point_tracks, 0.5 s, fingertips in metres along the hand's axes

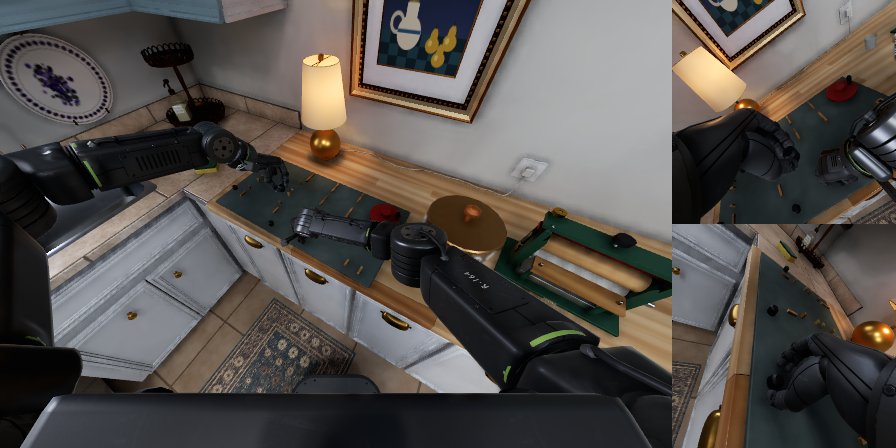R -126 45 782, 0 62 79, -47 -69 55, 33, tips 13 17 104, 20 62 105, 5 62 105, -8 34 56, -17 33 50. L -155 -106 623, 15 68 72, -53 67 -52, 10, tips 12 -27 105, 20 -51 106, 5 -49 104, -9 -36 47, -18 -35 43. Base. Head 0 52. Camera 662, -1 -62 -78
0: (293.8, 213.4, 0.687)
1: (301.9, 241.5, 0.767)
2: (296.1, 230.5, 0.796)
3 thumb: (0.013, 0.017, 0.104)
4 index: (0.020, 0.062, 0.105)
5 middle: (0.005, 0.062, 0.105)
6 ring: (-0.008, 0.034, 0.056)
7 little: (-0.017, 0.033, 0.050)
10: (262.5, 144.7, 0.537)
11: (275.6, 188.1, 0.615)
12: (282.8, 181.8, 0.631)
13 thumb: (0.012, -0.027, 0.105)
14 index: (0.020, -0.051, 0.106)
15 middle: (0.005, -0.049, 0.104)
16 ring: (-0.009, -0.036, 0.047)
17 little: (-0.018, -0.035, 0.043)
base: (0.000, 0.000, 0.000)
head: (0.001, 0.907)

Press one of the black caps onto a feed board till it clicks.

0: (293.8, 213.5, 0.687)
1: (301.0, 239.8, 0.771)
2: (296.9, 232.2, 0.792)
3 thumb: (0.013, 0.024, 0.104)
4 index: (0.020, 0.052, 0.105)
5 middle: (0.005, 0.053, 0.105)
10: (249.8, 167.2, 0.529)
11: (268.1, 205.8, 0.612)
12: (271.5, 200.7, 0.624)
13 thumb: (0.015, -0.044, 0.099)
14 index: (0.018, -0.039, 0.101)
15 middle: (0.005, -0.044, 0.103)
16 ring: (-0.009, -0.036, 0.046)
17 little: (-0.018, -0.034, 0.044)
